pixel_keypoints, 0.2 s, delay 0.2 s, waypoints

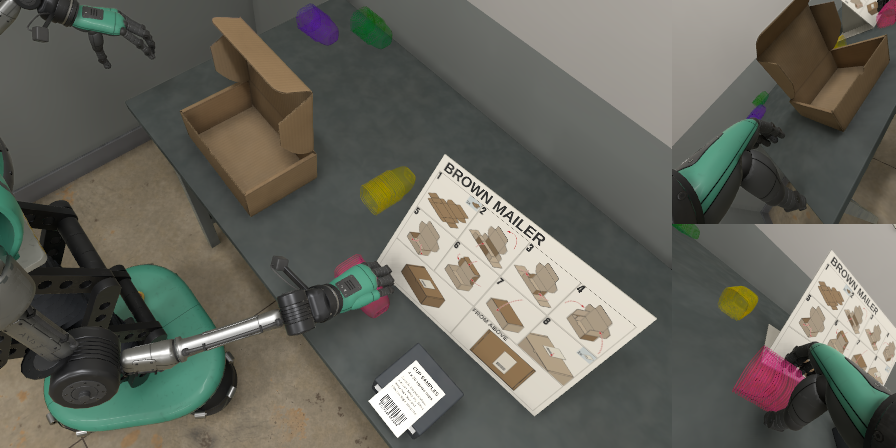R 57 129 1002, 26 29 92, 79 -62 -2, 70, tips 15 3 124, 21 87 125, 4 88 125, -12 85 122, -27 87 109. L -476 -380 1127, 14 45 88, -97 24 3, 90, tips 15 6 124, 21 -99 126, 4 -99 125, -12 -100 122, -28 -100 105. Base. Camera 1794, 2 -49 -87

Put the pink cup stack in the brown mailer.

R513575499512609500541576500t501513500i500495500m500497500r500497500l500497500 L264187500271260500315244500t500500500m500500500r500500500l501500500 B500500500
